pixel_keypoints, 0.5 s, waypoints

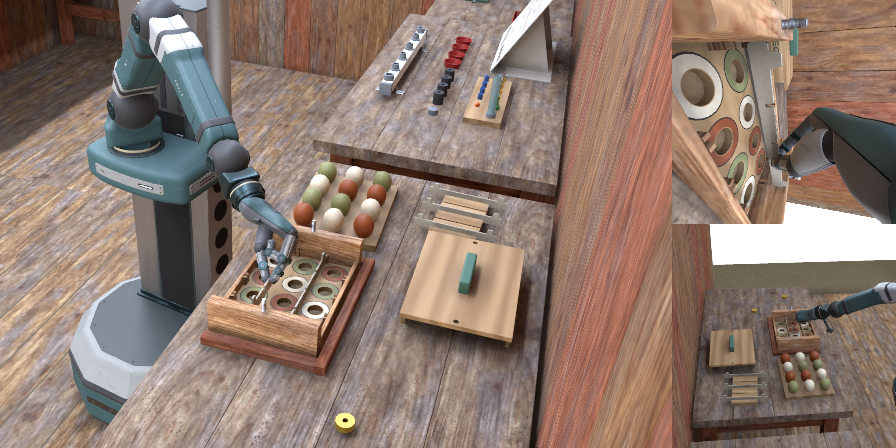R -117 90 1316, -14 96 -25, 95 6 -30, 0, tips 16 41 124, 17 54 125, 6 45 63. Base. Camera 858, 6 -84 -54

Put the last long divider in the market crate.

R444486505428582505439584505t502509497i502490496m500500501 B500500500
